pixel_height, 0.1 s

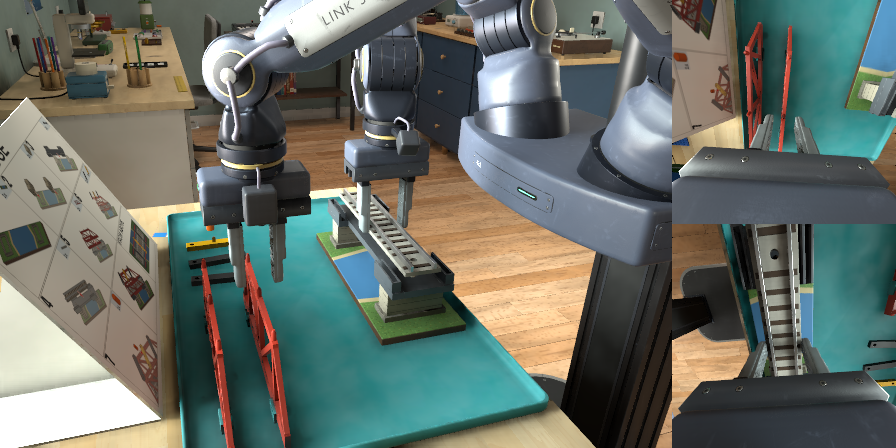R 73 341 750, 0 100 0, -96 0 -29, 49. L -84 313 546, 0 100 0, 96 0 29, 30. Base. Camera 444, 0 42 91, 100 -1 0

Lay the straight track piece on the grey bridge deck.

R382221101500500500490 L258271131 B500500500
